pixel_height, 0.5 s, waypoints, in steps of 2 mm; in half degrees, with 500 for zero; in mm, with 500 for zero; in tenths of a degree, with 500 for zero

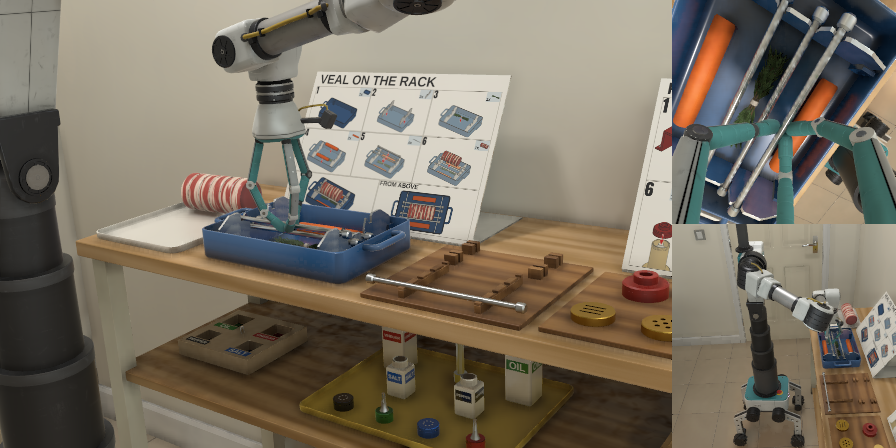R -104 390 1343, 1 100 -1, -61 0 -79, 6, tips 0 -11 199, 6 5 198, -6 5 198. Base. Camera 1251, -2 28 96, 100 6 0

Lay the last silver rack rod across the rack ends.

R286224431500500500523t500491500i511505502m488505502
